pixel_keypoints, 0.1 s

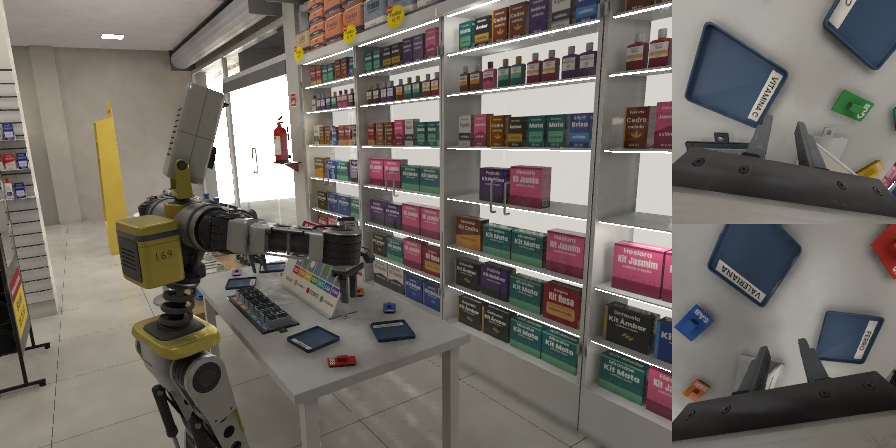R 39 214 1360, 5 98 20, -51 20 -84, 40. L -302 175 1810, 17 96 23, 90 -25 36, 32. Base. Camera 589, -5 -98 -20

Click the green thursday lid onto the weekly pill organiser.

R511548500 L420519515431557519422564511 B500500500
